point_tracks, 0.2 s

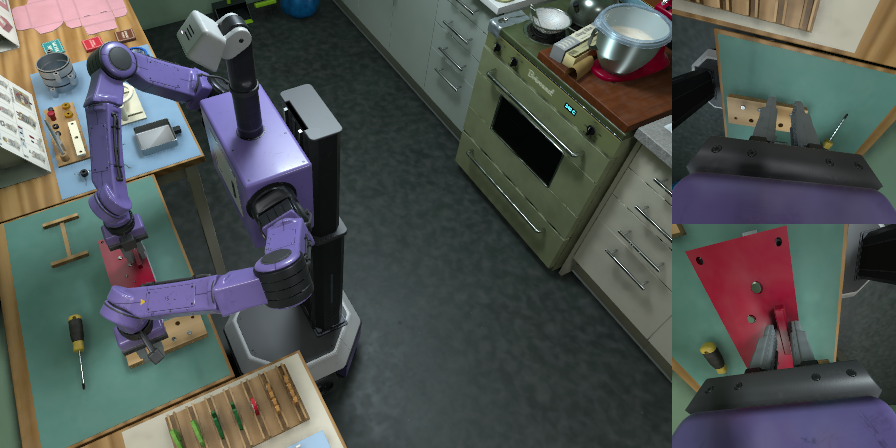R -520 79 1448, -1 61 79, 89 -35 28, 23. L -411 288 1252, -1 61 79, -89 36 -28, 23. Base. Camera 1309, 1 -61 -79
0: (121.0, 225.5, 1.353)
1: (126.5, 256.6, 1.442)
2: (142.8, 250.6, 1.454)
10: (137.2, 326.7, 1.157)
11: (142.3, 355.5, 1.246)
12: (161.2, 347.4, 1.258)
base: (0.000, 0.000, 0.000)

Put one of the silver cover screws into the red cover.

0: (116.9, 216.6, 1.342)
1: (122.7, 248.5, 1.430)
2: (139.2, 242.6, 1.442)
10: (147.3, 319.1, 1.187)
11: (152.1, 348.8, 1.274)
12: (169.5, 338.9, 1.289)
